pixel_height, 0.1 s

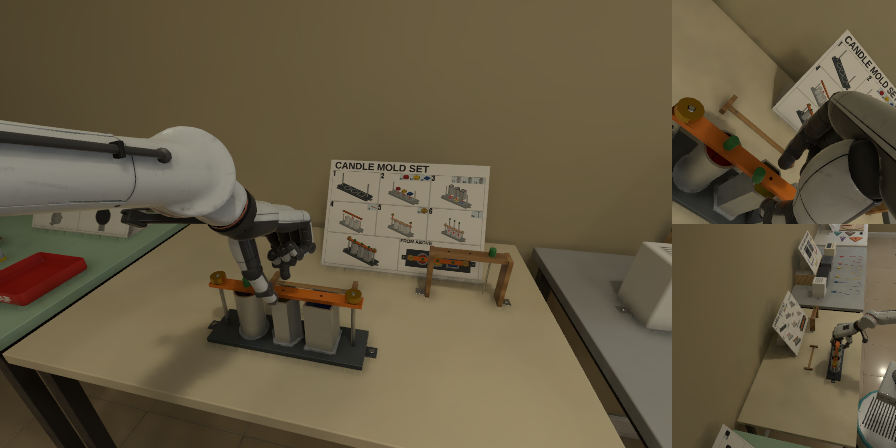R -112 341 456, 15 99 4, 22 -8 97, 24, tips 22 35 177, 21 98 178, 9 62 105, -14 57 94, -30 55 84. Base. Camera 495, -1 44 90, 100 2 0

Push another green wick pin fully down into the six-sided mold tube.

R271282151501500487500t500500500i500501500m500500500r500500499l501500500 B500500500
